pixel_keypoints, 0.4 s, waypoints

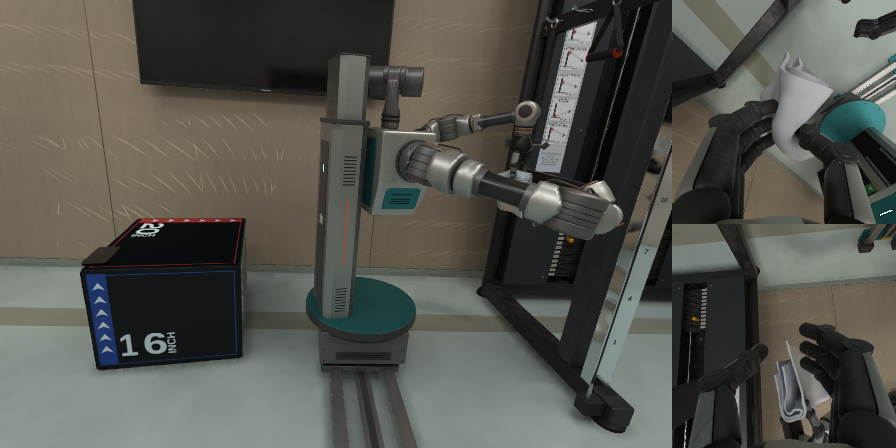R 737 -12 1241, -9 30 95, -100 -4 -8, 36, tips 0 -28 145, 23 26 146, 0 26 146, -23 26 146. L 705 -198 1376, -5 95 29, -66 19 -73, 16, tips 0 16 145, 23 -15 147, 0 -17 147, -23 -15 147. Base. Camera 944, 6 -95 -29

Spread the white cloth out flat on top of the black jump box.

R728476500714494500696493500t500500500i500500500m500500500r500500500 L683378500676424503678423497t500498500i500501499m500501499r500500500 B500494652
